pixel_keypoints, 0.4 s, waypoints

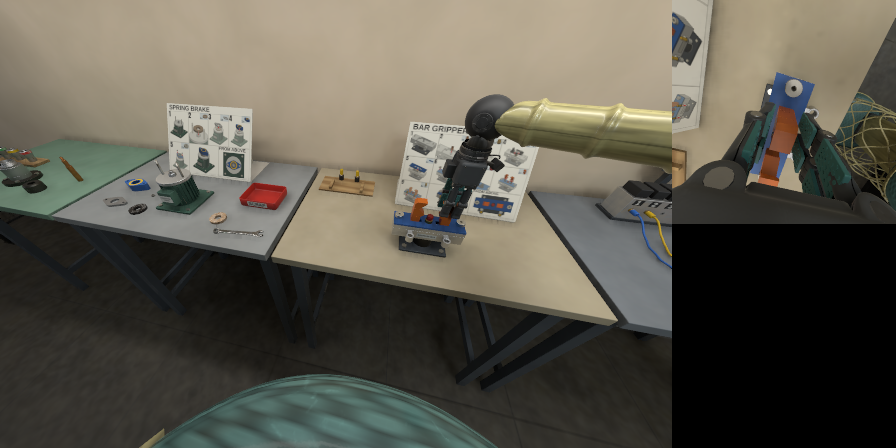R 314 -47 618, -1 74 67, -22 65 -73, 34. Base. Camera 531, 0 -74 -67

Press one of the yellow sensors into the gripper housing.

R631372441611432449614446456 B500500500
